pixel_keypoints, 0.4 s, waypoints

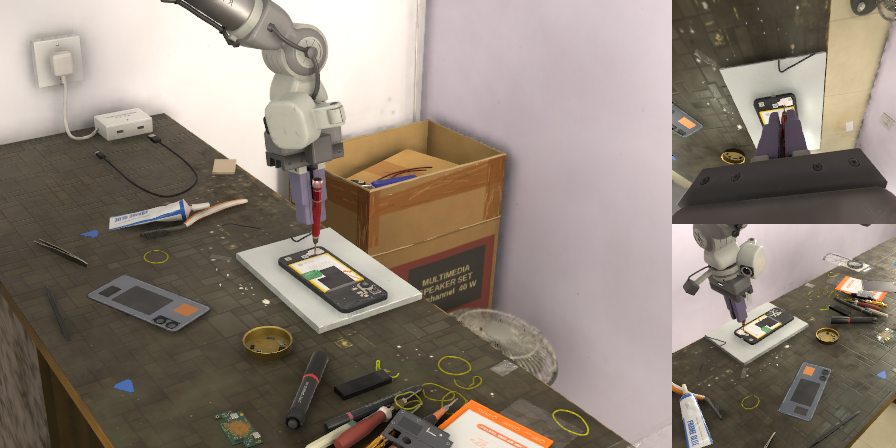R -35 -16 1351, 9 95 30, 82 -24 52, 10. Camera 667, 1 -89 -45

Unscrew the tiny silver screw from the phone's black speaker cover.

R463361490471490496475481498
